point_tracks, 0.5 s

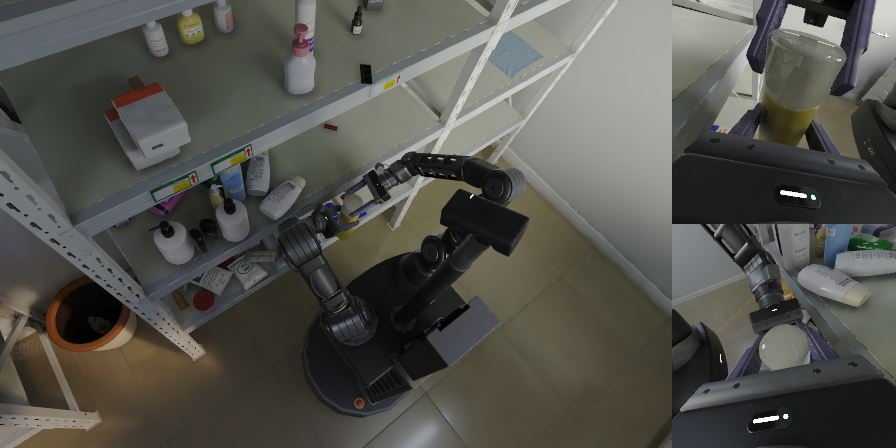R 46 -65 1429, -80 52 29, -40 -83 39, 67. L 53 -32 1513, 75 -21 63, 51 79 -34, 67. Camera 2312, 10 -46 -88
0: (376.0, 185.9, 1.395)
1: (353.0, 214.6, 1.413)
2: (342.9, 194.7, 1.446)
10: (324.7, 221.0, 1.436)
11: (355.2, 223.7, 1.498)
12: (343.1, 205.5, 1.527)

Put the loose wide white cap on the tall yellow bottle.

0: (376.2, 186.3, 1.397)
1: (354.3, 217.2, 1.410)
2: (341.8, 192.5, 1.452)
10: (324.6, 220.8, 1.434)
11: (354.2, 221.8, 1.497)
12: (344.1, 206.8, 1.522)
